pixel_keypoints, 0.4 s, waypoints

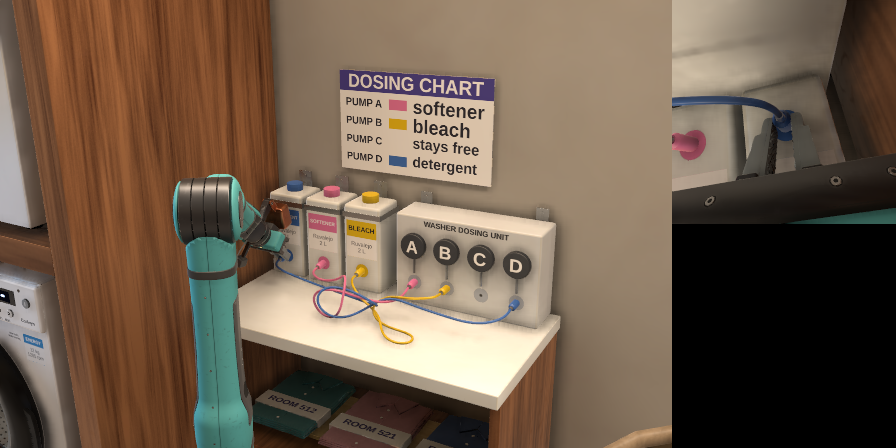R -146 84 2170, 41 43 80, -84 -16 52, 16. Camera 859, -3 -94 -33

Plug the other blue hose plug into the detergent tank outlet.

R427516505452543507445540503
